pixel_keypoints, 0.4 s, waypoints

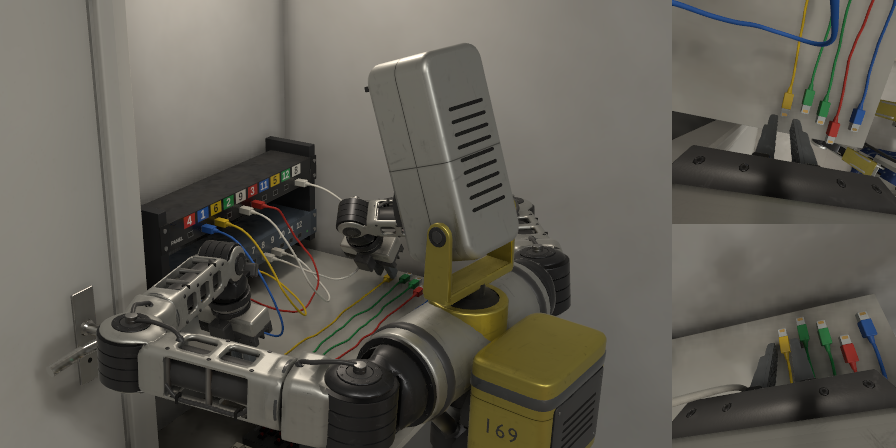R 102 94 1957, 33 51 79, 85 19 -48, 20. L -150 230 1571, 12 83 55, 85 20 -49, 18. Base. Camera 832, 0 -93 -37

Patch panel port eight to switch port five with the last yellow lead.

R532530504541570504558576504 L397642507420730507401721507
